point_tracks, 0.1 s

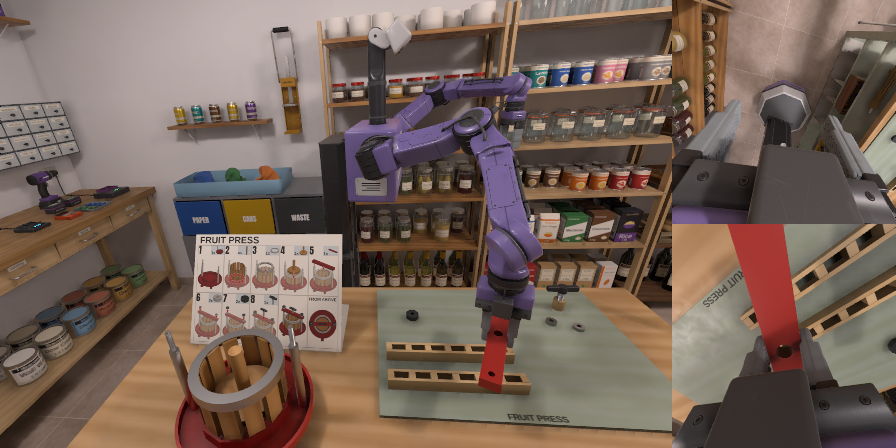R 333 229 649, 8 92 39, -86 -14 49, 36. L 689 -323 1257, 7 91 40, -2 40 -91, 94. Base. Camera 625, -7 -91 -40
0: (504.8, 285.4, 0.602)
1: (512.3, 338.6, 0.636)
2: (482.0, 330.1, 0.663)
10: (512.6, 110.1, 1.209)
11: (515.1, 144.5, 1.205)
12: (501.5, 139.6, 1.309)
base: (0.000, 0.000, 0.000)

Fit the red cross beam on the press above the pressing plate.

0: (474.1, 269.2, 0.614)
1: (472.7, 319.8, 0.656)
2: (462.8, 316.3, 0.668)
10: (512.6, 110.1, 1.209)
11: (515.1, 144.5, 1.205)
12: (501.5, 139.7, 1.309)
